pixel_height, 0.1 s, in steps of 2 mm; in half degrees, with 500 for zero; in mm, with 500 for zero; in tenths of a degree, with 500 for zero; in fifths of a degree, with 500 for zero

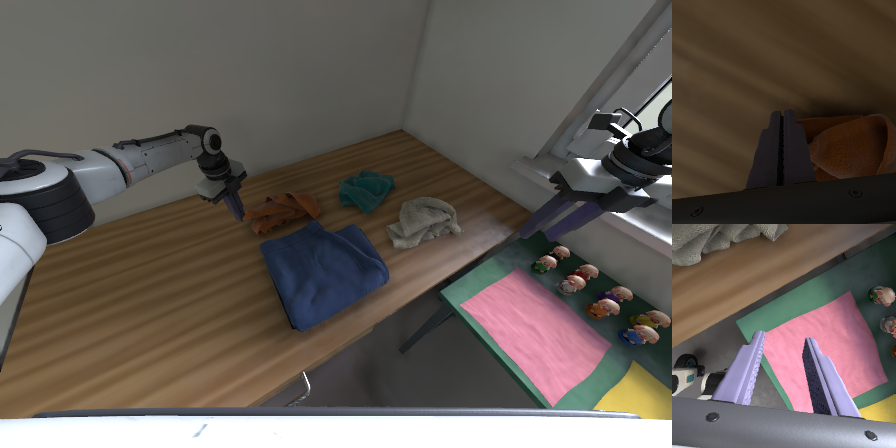R 422 367 285, -3 100 8, 99 4 -12, 43. L -303 525 475, 0 100 1, 41 -1 91, 2. Base. Head 0 50. Camera 1359, 0 77 64, 100 0 0

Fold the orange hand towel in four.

R538231496 L238213421499500500498
